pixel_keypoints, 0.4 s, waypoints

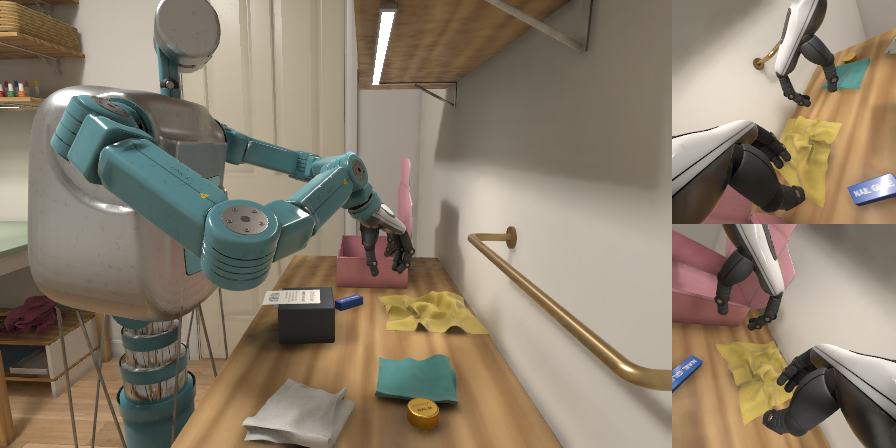R 104 90 835, 2 98 19, 89 -10 44, 38, tips 15 20 125, 21 73 126, 4 74 125. L 104 62 981, 2 98 18, -82 -9 57, 38, tips 15 -20 125, 21 -73 125, 4 -73 125. Base. Camera 378, 0 -98 -19

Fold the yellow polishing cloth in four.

R560522514547609511571601515t500500500i500500500m500500500 L550501515539568518561575512t500500500i500500500m500500500 B500500500
